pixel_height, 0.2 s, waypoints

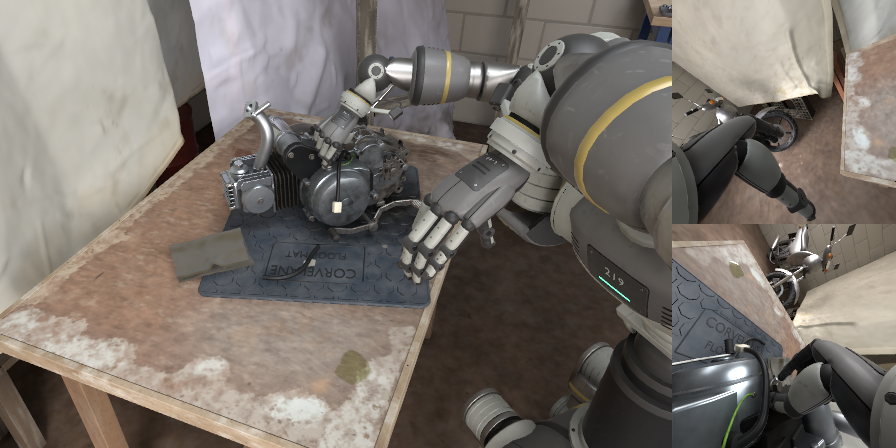R -15 548 981, -31 93 18, -51 -1 -86, 11, tips 14 23 104, 14 55 105, 6 37 58, -8 34 51, -18 33 46. L 117 346 430, 0 100 0, 92 0 40, 81, tips 13 10 103, 18 -89 104, 3 -90 105, -11 -90 102, -24 -88 86. Camera 739, 0 59 81, 100 0 0

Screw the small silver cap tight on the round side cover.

R327160191501499500500t497500501i500500500m500500502r500500502l501500502 L447251392
